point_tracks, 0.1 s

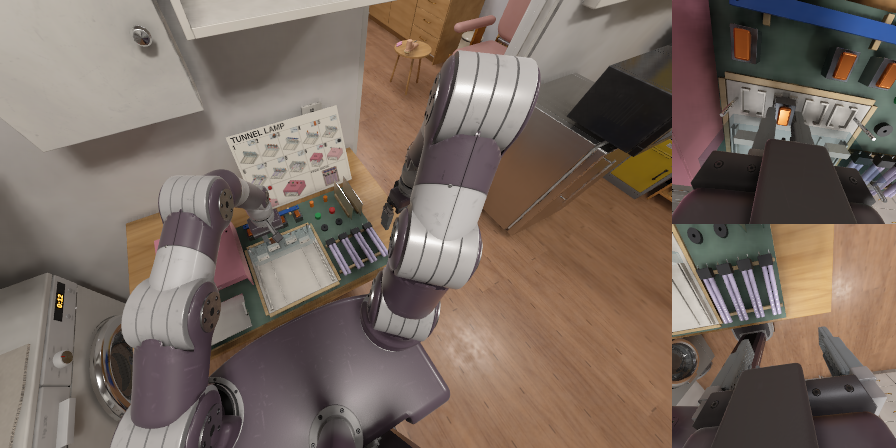R 185 -20 720, 0 54 84, 89 -38 25, 94. L -218 52 863, 0 55 84, 89 -37 24, 24. Base. Camera 825, 0 -54 -84
0: (410.4, 188.4, 0.620)
1: (382.9, 223.7, 0.706)
2: (416.1, 208.8, 0.734)
10: (262.8, 218.4, 0.762)
11: (277.4, 235.6, 0.868)
12: (265.0, 240.6, 0.857)
base: (0.000, 0.000, 0.000)

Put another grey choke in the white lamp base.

0: (395.0, 188.1, 0.633)
1: (371.3, 222.2, 0.721)
2: (401.7, 208.8, 0.747)
10: (258.9, 211.5, 0.728)
11: (274.6, 230.4, 0.834)
12: (261.6, 235.6, 0.823)
